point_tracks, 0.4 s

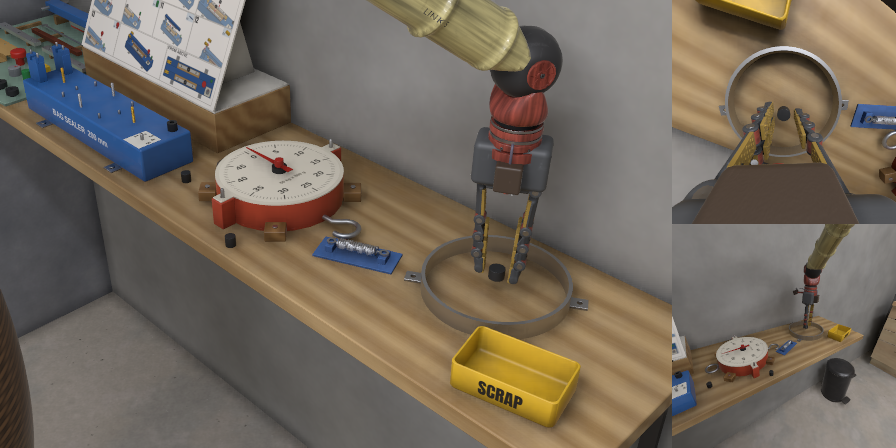R 214 46 1152, -1 84 55, -96 -16 22, 32. Camera 723, 0 -84 -55
0: (508.1, 179.6, 1.087)
1: (517.4, 261.4, 1.147)
2: (477.6, 254.9, 1.158)

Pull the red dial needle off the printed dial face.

0: (483.7, 137.0, 1.083)
1: (491.2, 220.1, 1.145)
2: (457.3, 216.5, 1.152)
